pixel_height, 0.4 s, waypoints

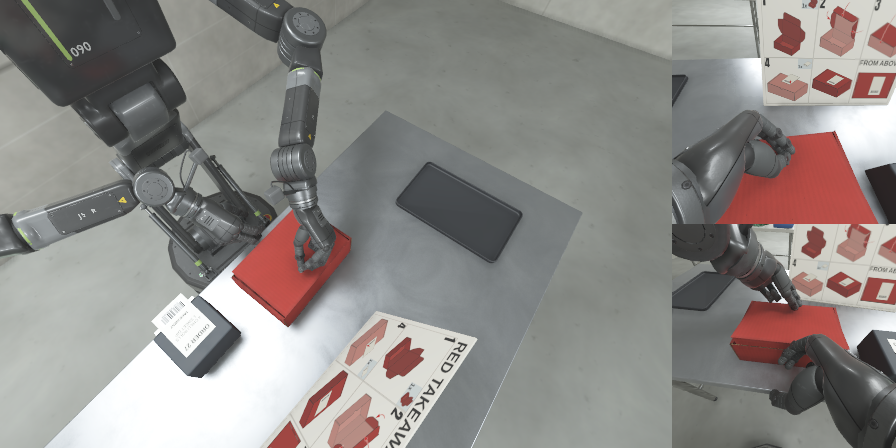R -204 663 372, 35 84 42, 66 10 -74, 41, tips 15 19 124, 23 75 125, 7 75 126, -10 40 66, -22 39 60. L -71 648 256, -39 81 -45, -87 -17 46, 0, tips 13 -44 122, 23 -49 125, 5 -53 126, -10 -41 60, -22 -40 55. Base. Camera 747, 0 87 48, 100 0 0

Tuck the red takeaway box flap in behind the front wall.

R228225114500500500501t500500501i500501500m499500500r500500500l500500500 L301264090500500500500t502499500i500500500m500504499r500500500l500500500 B500500500
